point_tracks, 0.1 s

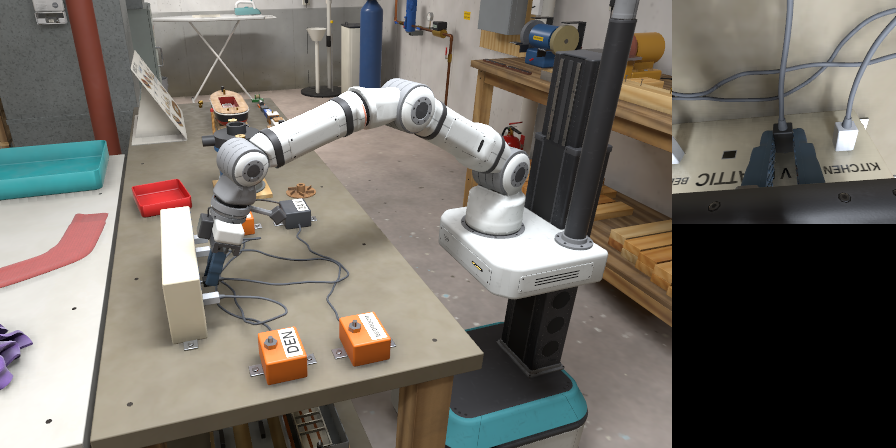R -229 94 980, -31 89 33, 30 42 -86, 17. Base. Camera 1414, 0 -89 -45
0: (226.8, 215.8, 0.941)
1: (209.8, 269.3, 0.996)
2: (211.8, 279.4, 0.964)
base: (0.000, 0.000, 0.000)

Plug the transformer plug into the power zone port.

0: (222.7, 216.9, 0.939)
1: (205.4, 272.6, 0.986)
2: (206.4, 278.1, 0.969)
